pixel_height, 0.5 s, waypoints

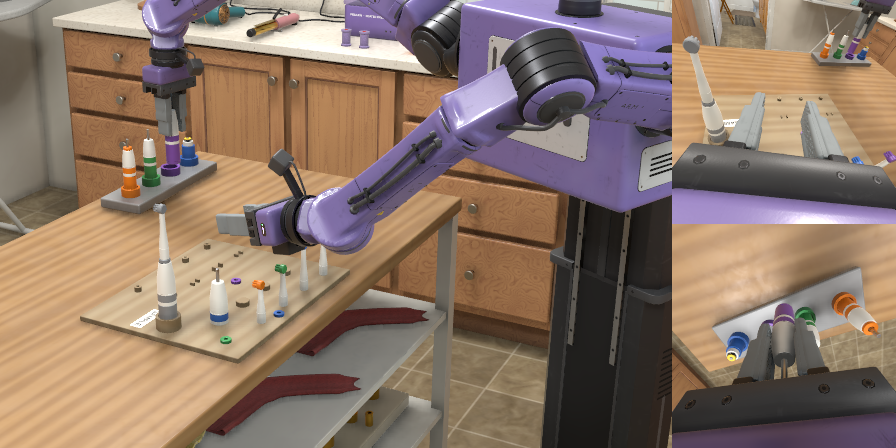R -312 605 2001, 0 100 -1, -60 0 -80, 25. L -139 580 1460, -71 25 66, 69 1 73, 42. Base. Camera 742, 0 37 93, 100 0 0

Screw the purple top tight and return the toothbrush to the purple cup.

R168122128501484500491 L238218162 B500500500
